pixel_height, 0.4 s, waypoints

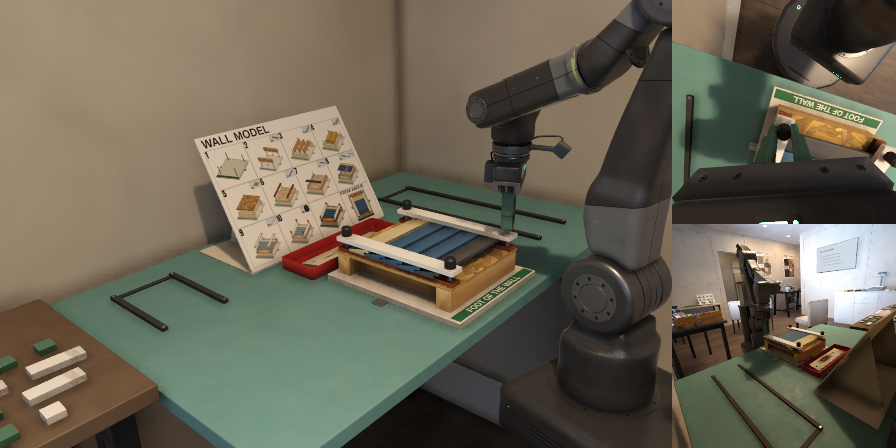R 302 430 1092, 0 100 0, -37 0 -93, 18. Base. Camera 534, -2 36 93, 100 5 0

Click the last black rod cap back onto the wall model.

R507225093500500500482 B500500500
